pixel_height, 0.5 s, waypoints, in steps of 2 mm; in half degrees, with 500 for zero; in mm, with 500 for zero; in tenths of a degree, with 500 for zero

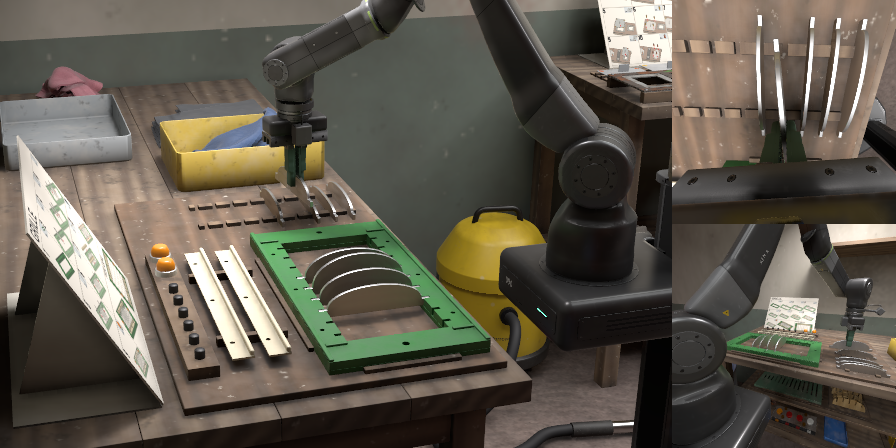R -73 676 1966, 0 100 0, 91 0 40, 5. Base. Camera 1625, 0 36 93, 100 0 0

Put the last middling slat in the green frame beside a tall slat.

R313195475500432500495 B500500500
